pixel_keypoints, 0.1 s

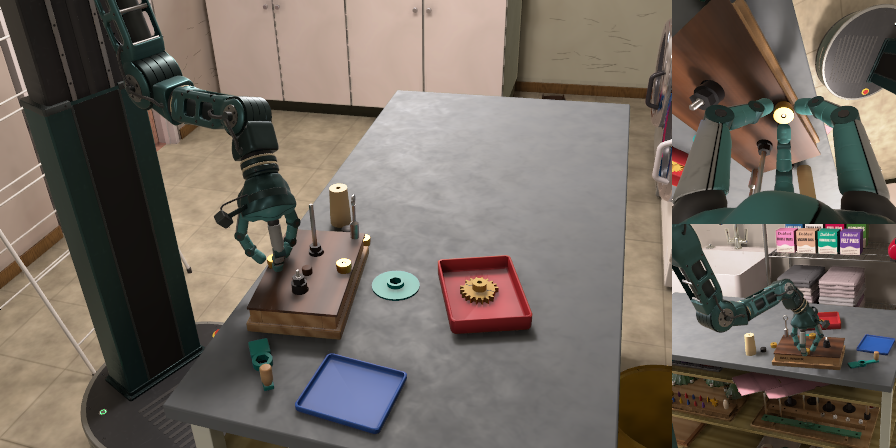R -107 56 1224, 7 85 52, -31 -48 82, 31, tips 0 -24 152, 20 12 152, -21 12 152. Base. Camera 747, -7 -85 -52

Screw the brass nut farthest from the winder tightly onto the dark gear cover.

R429456500441559498433534502i501501500m500500500 B500500500
